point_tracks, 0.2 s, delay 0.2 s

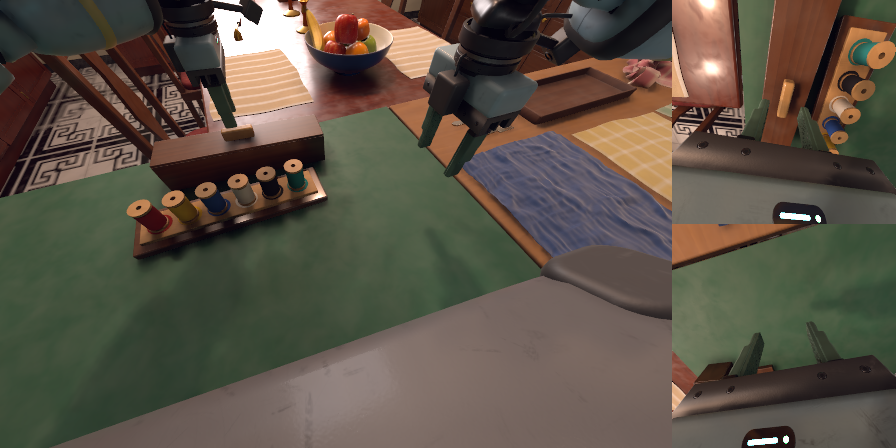R 159 -109 344, -1 54 84, 37 78 -50, 60. L -198 -205 413, -1 54 84, 28 81 -52, 41. Base. Camera 1138, 0 -54 -84
0: (482.2, 62.8, 0.243)
1: (423.4, 136.6, 0.364)
2: (454.9, 169.3, 0.324)
10: (193.8, 29.1, 0.312)
11: (228.2, 121.2, 0.397)
12: (227.2, 103.0, 0.429)
base: (0.000, 0.000, 0.000)

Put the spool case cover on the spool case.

0: (482.2, 62.9, 0.243)
1: (423.4, 136.7, 0.364)
2: (454.9, 169.3, 0.324)
10: (201.4, 47.4, 0.329)
11: (233.0, 131.5, 0.415)
12: (231.5, 114.2, 0.445)
